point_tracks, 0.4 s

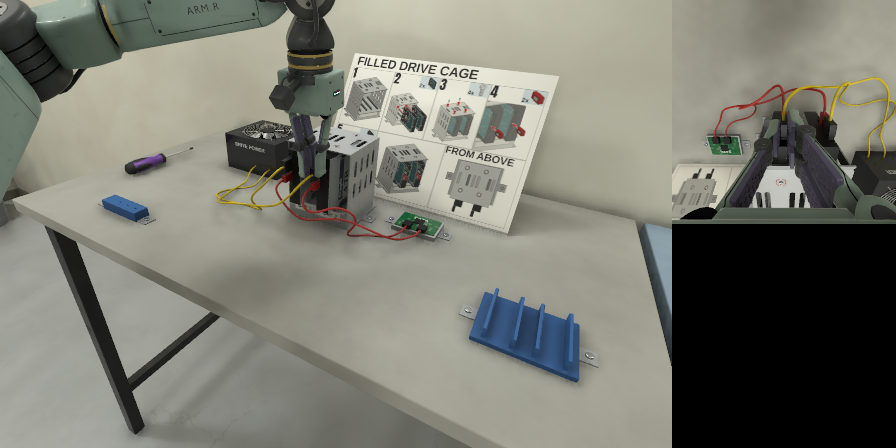R -35 -98 617, 0 82 57, -87 -28 41, 8. Base. Camera 368, 4 -86 -51
0: (310.5, 88.5, 0.549)
1: (320.8, 165.4, 0.611)
2: (306.3, 161.7, 0.623)
base: (0.000, 0.000, 0.000)

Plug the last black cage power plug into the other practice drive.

0: (308.4, 89.3, 0.545)
1: (318.9, 166.3, 0.608)
2: (305.1, 162.8, 0.619)
